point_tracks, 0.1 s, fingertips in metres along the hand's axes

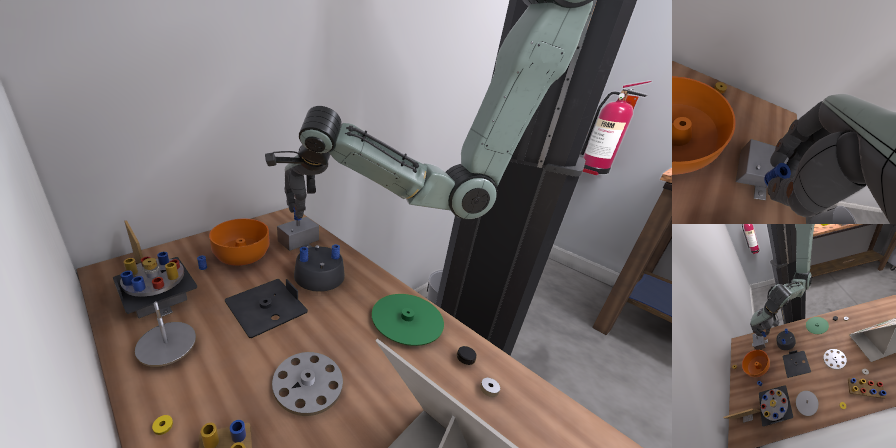R -95 -38 900, -4 87 49, -30 -48 83, 11, tips 20 43 148, 30 73 149, 8 72 149, -13 51 68. Base. Camera 1401, 3 -88 -48
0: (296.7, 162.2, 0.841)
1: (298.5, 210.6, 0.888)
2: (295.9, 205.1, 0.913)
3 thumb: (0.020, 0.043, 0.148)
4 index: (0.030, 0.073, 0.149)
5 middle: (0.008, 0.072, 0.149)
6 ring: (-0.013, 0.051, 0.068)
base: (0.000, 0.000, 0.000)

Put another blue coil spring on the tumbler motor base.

0: (308.5, 175.3, 0.820)
1: (310.1, 223.1, 0.871)
2: (307.2, 219.4, 0.887)
3 thumb: (0.020, 0.051, 0.146)
4 index: (0.030, 0.069, 0.148)
5 middle: (0.008, 0.068, 0.148)
6 ring: (-0.013, 0.050, 0.068)
